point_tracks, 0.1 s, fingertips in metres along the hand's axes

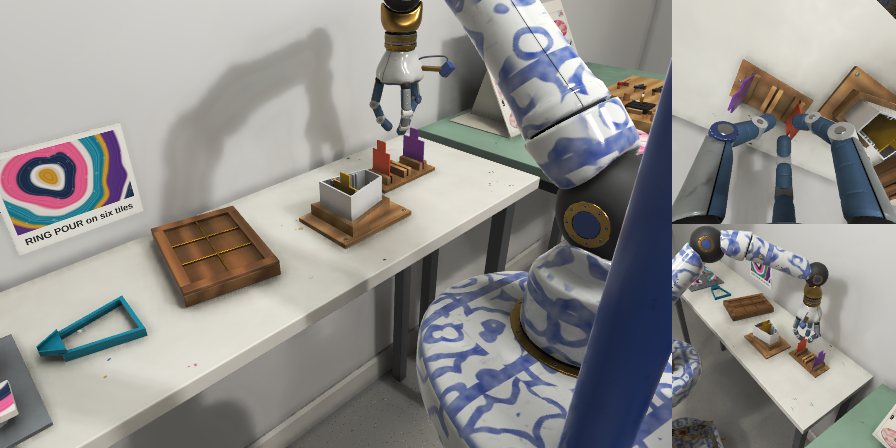R 125 -201 1032, 3 85 52, -75 37 -55, 23, tips 0 -20 147, 17 10 147, -17 10 147. Base. Camera 492, -4 -86 -51
0: (398.9, 63.2, 0.969)
1: (404.2, 120.8, 1.044)
2: (389.8, 126.3, 1.020)
3 thumb: (0.000, -0.020, 0.147)
4 index: (0.017, 0.010, 0.147)
5 middle: (-0.017, 0.010, 0.147)
base: (0.000, 0.000, 0.000)

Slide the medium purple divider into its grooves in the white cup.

0: (409.9, 59.0, 1.003)
1: (414.2, 115.1, 1.077)
2: (400.6, 120.3, 1.054)
5 middle: (-0.016, 0.009, 0.147)
